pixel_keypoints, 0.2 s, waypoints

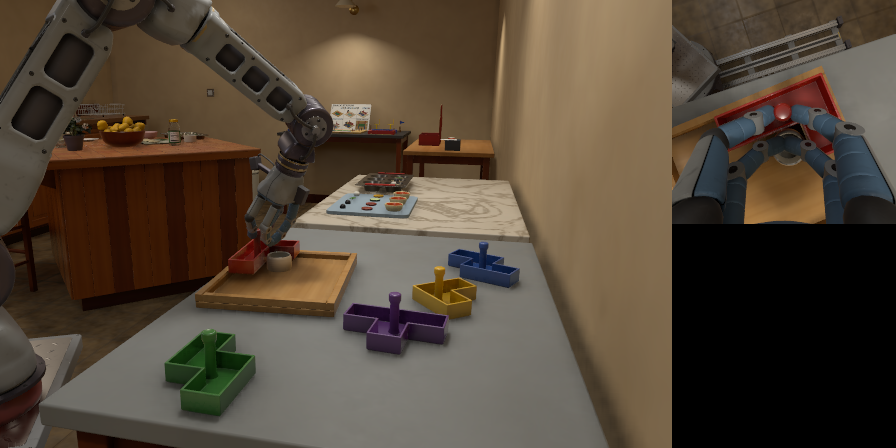R -141 23 1101, -36 84 41, 51 -19 84, 13, tips 18 -15 145, 18 14 145, -18 5 142, -18 -5 142. Camera 360, 0 -97 -23

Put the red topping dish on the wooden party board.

R448442501426522506432518496t500516493i500478490m500486494r500514494
